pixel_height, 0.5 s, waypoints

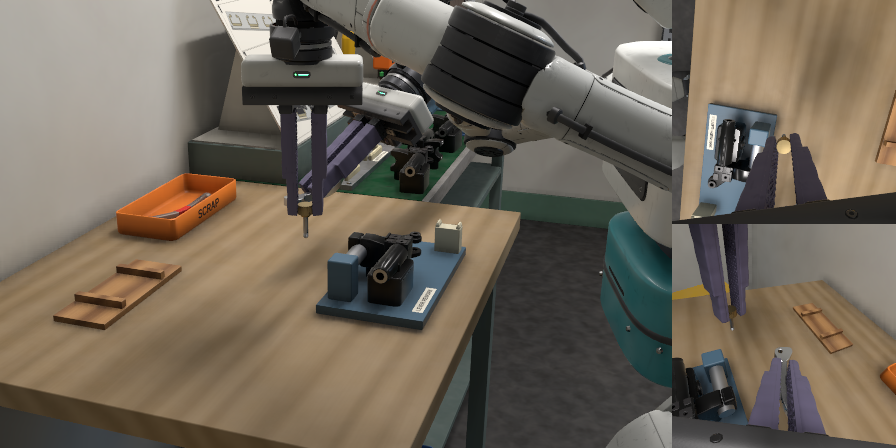R -28 337 1047, -64 57 -51, -63 -1 78, 8. L -36 319 929, 0 100 0, -100 0 2, 16. Base. Camera 455, 0 35 94, 100 0 0

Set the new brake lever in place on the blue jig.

R350185112500499499492 L304202136500500500492 B500500500
